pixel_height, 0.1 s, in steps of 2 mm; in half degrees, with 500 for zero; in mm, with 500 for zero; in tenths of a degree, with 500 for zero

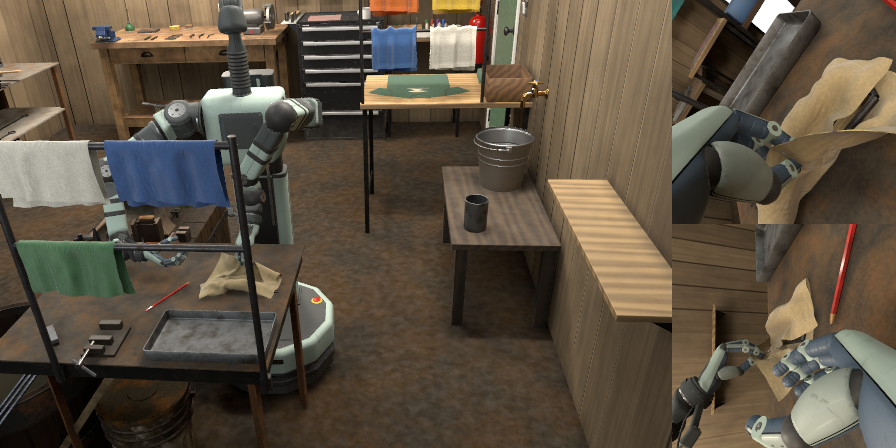R -538 911 1582, 87 -45 20, 46 60 -66, 39, tips 13 14 104, 18 65 105, 3 66 105, -11 66 102. L -322 944 1527, -1 100 -9, 20 9 97, 0, tips 14 -43 100, 23 -44 104, 3 -44 103, -10 -42 103. Base. Camera 1724, -2 47 88, 100 4 0

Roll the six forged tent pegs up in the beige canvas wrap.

R177245406500500500501t500500500i500499500m500500500r500500500 L243260395501500500500t503484490i493513494m501505497r500500500 B500500500
